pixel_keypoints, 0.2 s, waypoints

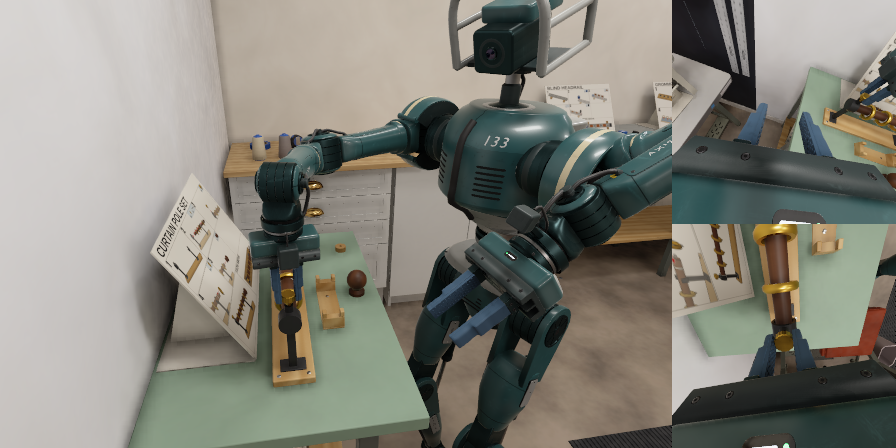R -85 123 727, 1 90 44, 96 -13 25, 24. L 141 121 516, -78 63 5, -29 -43 85, 46. Base. Camera 605, -1 -90 -43

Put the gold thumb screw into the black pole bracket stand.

R446509499435605497466596501 L688554500 B500500500
